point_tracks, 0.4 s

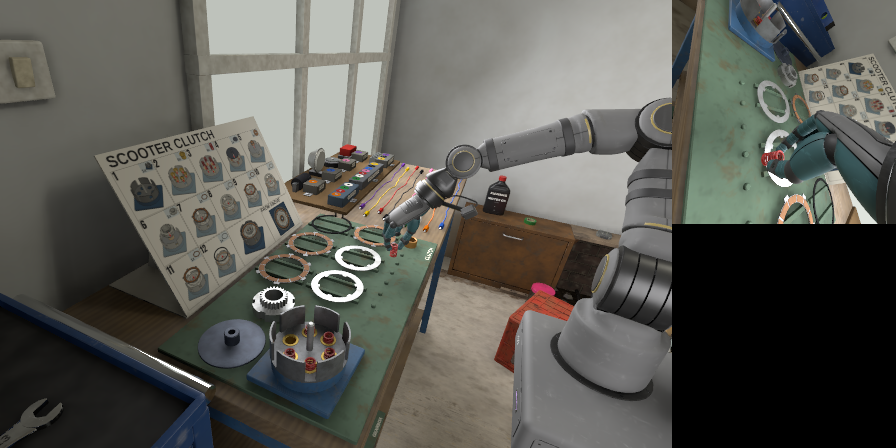R 125 46 790, -13 80 59, -94 8 -32, 4, tips 13 28 104, 13 52 105, 5 37 56. Base. Camera 1279, 7 -89 -45
0: (408.0, 197.5, 0.719)
1: (399.0, 244.1, 0.794)
2: (389.0, 245.2, 0.786)
3: (0.013, 0.028, 0.104)
4: (0.013, 0.052, 0.105)
5: (0.005, 0.037, 0.056)
base: (0.000, 0.000, 0.000)

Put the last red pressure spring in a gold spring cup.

0: (384.4, 203.0, 0.632)
1: (372.1, 255.0, 0.705)
2: (363.6, 257.6, 0.694)
3: (0.014, 0.035, 0.102)
4: (0.014, 0.046, 0.103)
